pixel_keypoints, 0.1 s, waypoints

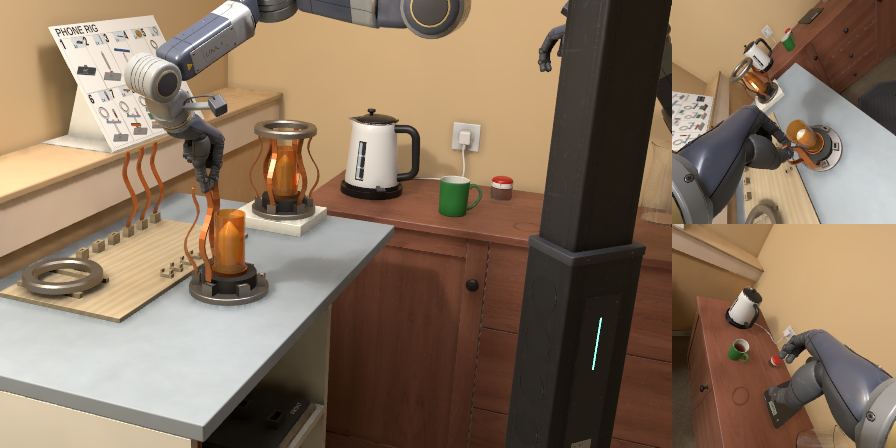R 508 -357 1923, -13 87 48, -42 -49 77, 46, tips 15 16 124, 23 77 125, 6 77 125, -10 41 66, -21 39 59. L -227 -70 1459, -1 93 37, -43 32 -84, 0, tips 15 -40 125, 17 -55 126, 7 -45 64, -10 -42 58, -22 -41 52. Base. Camera 637, 4 -95 -32

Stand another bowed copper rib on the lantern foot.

R729195500724277501708264499t500500500i500501500m500499500r500500500l500500500 L369341501367444499376437502t501493498i501508498r501501501l501501500 B500500500
